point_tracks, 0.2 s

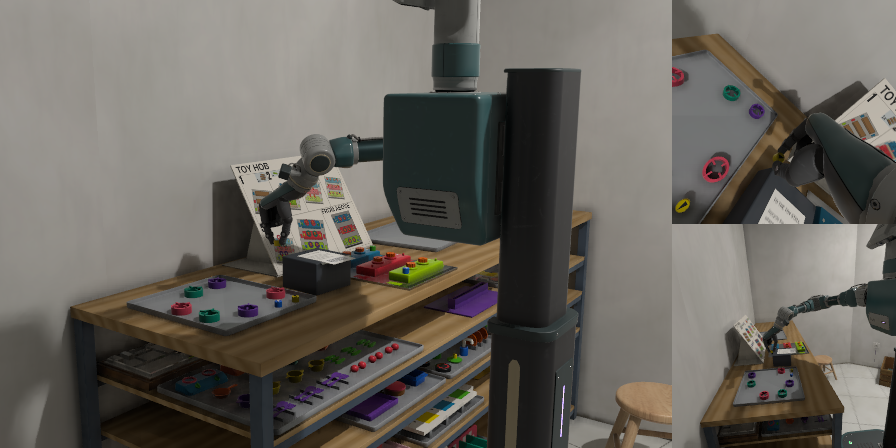R -136 33 1694, 2 98 20, -87 -8 49, 4, tips 15 32 125, 16 58 126, 7 44 67, -10 41 60, -22 40 54. Base. Camera 484, 0 -98 -20
0: (273.8, 185.7, 1.670)
1: (280.0, 238.1, 1.688)
2: (271.2, 237.1, 1.700)
3: (0.015, 0.032, 0.125)
4: (0.016, 0.058, 0.126)
5: (0.007, 0.044, 0.067)
6: (-0.010, 0.041, 0.060)
7: (-0.022, 0.040, 0.054)
base: (0.000, 0.000, 0.000)

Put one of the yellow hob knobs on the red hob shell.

0: (297.5, 183.7, 1.692)
1: (303.0, 235.2, 1.712)
2: (294.7, 234.9, 1.717)
3: (0.015, 0.040, 0.123)
4: (0.017, 0.050, 0.124)
5: (0.007, 0.044, 0.066)
6: (-0.010, 0.040, 0.060)
7: (-0.021, 0.041, 0.053)
